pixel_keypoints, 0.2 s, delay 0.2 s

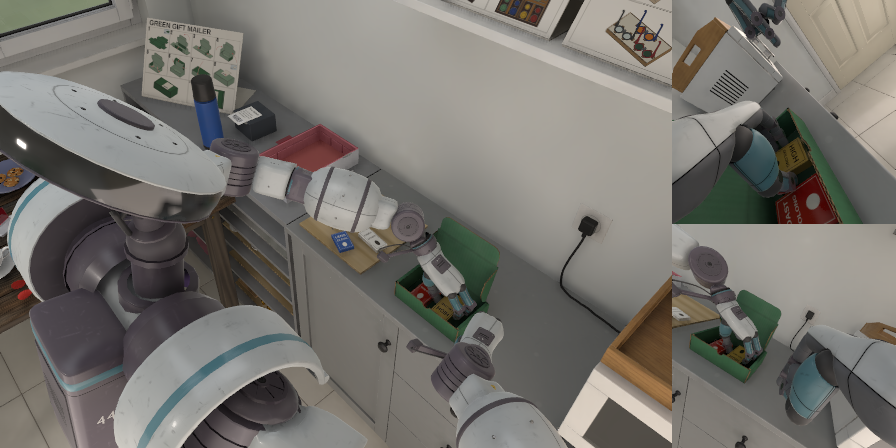R 291 263 1166, 10 46 88, 62 -72 31, 0, tips 30 54 100, 26 60 154, 9 54 93. L 286 206 1403, 24 68 70, -65 -42 63, 48, tips 22 -24 153, 30 -92 154, 6 -92 155. Base. Camera 1958, -1 -72 -69

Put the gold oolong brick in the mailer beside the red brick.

R642658500t501500500i500499500m500500500 L606569490600602493622624489t500502500i500498500m500498500 B500500500
